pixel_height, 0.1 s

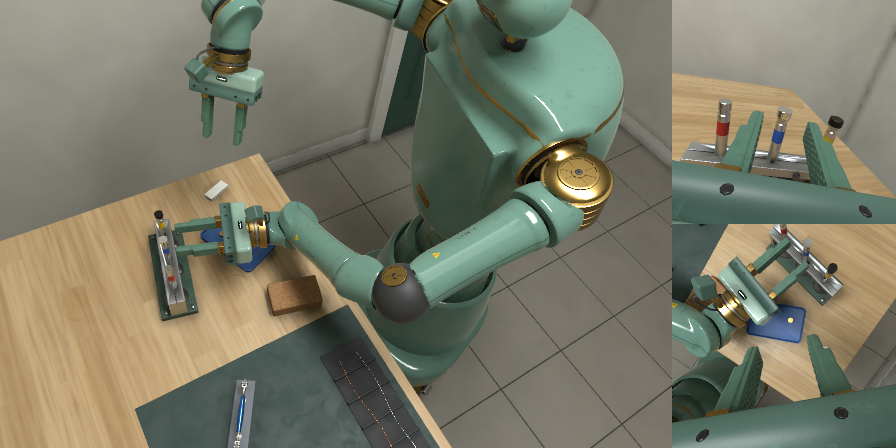R -124 674 661, -9 94 -34, -97 0 25, 44. L -191 827 534, -98 1 -22, -22 -1 98, 40. Camera 946, 9 81 58, 99 -11 0

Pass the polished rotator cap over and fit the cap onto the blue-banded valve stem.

R222132272 L195228148500500500500
